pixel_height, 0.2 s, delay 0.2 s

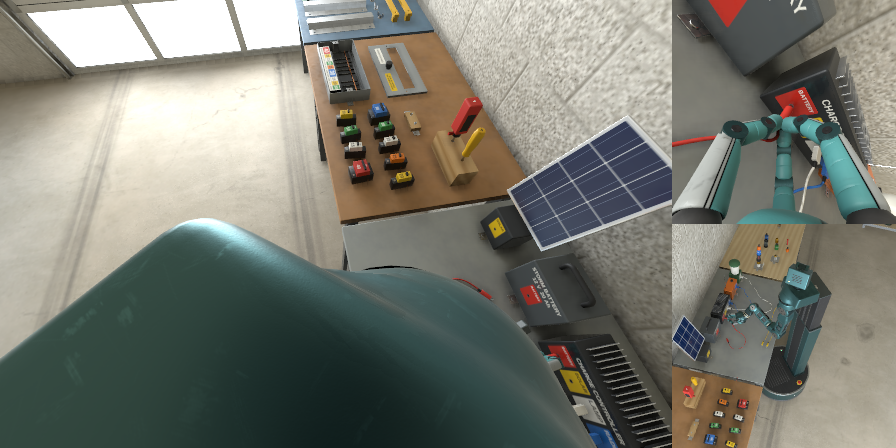R 485 660 -34, 87 48 12, 36 -44 -82, 0, tips 0 -10 152, 5 3 150, -8 5 153. Base. Head 41 64. Camera 720, 0 90 44, 100 0 0

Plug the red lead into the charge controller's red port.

R545359061500500500499t500513494i489494493m517490490 B500500500
